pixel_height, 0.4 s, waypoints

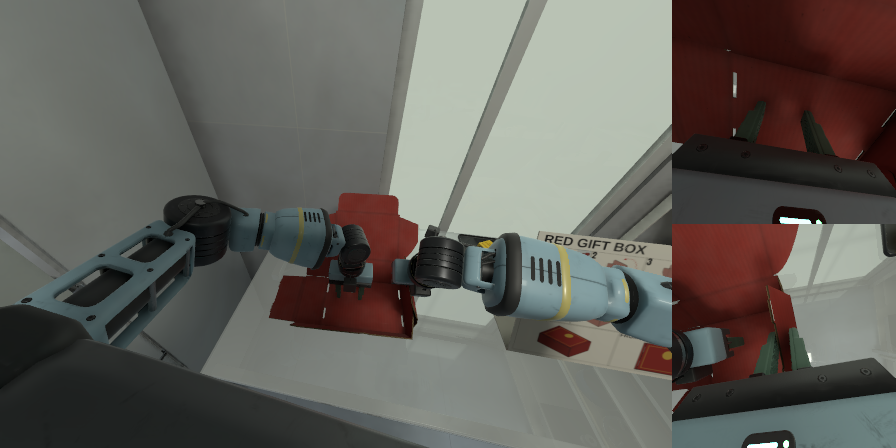R 183 470 338, 6 88 47, 99 -1 -11, 16. L 40 580 368, 0 100 1, 99 0 -12, 51. Base. Head 14 40. Camera 595, 0 65 76, 100 0 0

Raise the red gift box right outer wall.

R414278131499500501508 L348297000500500500501 B500500500 E500500
